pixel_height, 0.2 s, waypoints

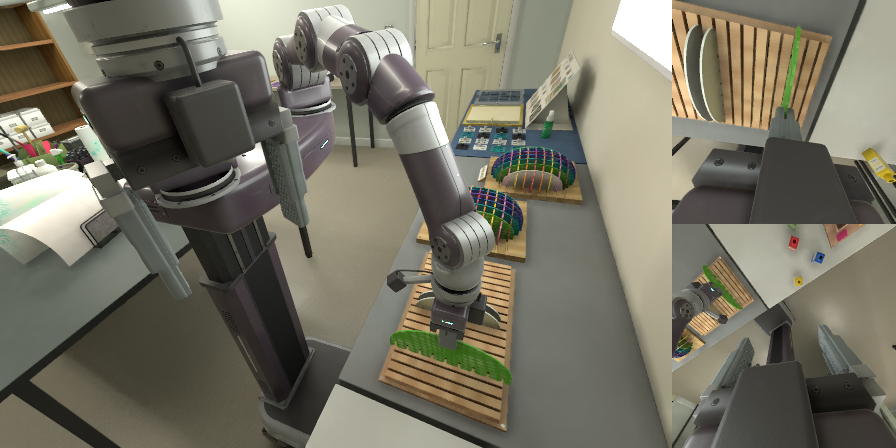R -94 137 189, 0 100 1, -75 0 -66, 94. L 132 498 322, 0 100 0, -45 0 -89, 2. Base. Camera 613, -8 58 81, 99 13 0

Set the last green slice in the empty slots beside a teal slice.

R238238476 L450315166501500500498 B500500500
